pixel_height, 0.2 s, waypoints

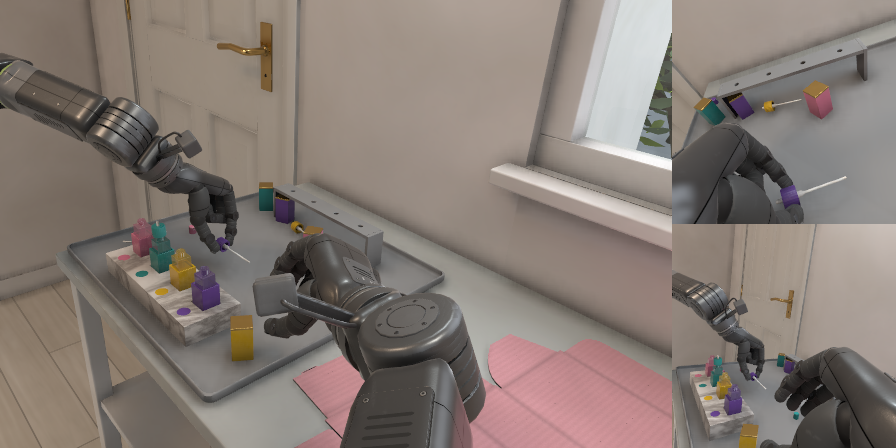R -40 313 460, -54 70 47, 10 -50 86, 36, tips 15 21 124, 21 72 125, 4 72 125, -12 73 122, -28 75 109. L -158 416 766, 23 96 -16, -55 -1 -83, 6, tips 15 -31 124, 15 -61 125, 6 -45 63, -10 -41 56, -22 -41 51. Base. Camera 472, 2 44 90, 100 -5 0

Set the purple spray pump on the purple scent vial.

R279299158500500500501t500500500i500500500m500500500r500500500l500500500 L219234073510512513494t501493498i501506498m500500500r500499500l500500500 B500500500
